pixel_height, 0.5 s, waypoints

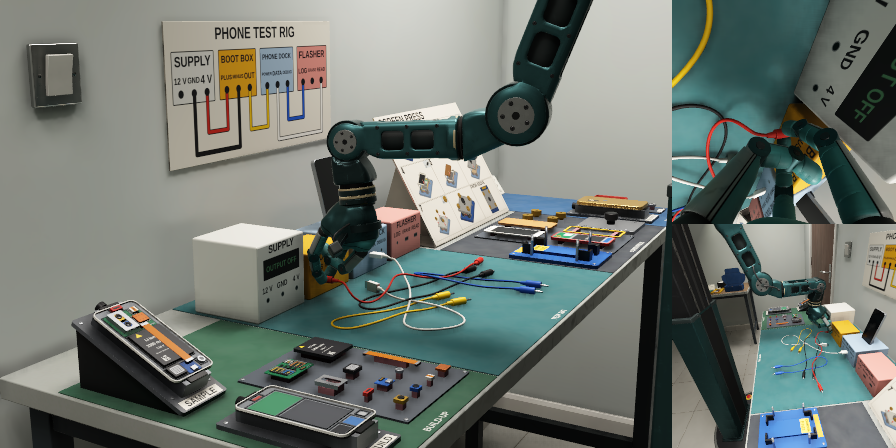R -19 413 1444, -36 86 37, -60 -52 61, 19, tips 0 30 106, 5 3 152, -15 9 156. Base. Camera 454, 0 22 98, 100 1 0

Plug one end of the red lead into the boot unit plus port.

R322275042500500501485t500500501i489493493m517490491 B500500500
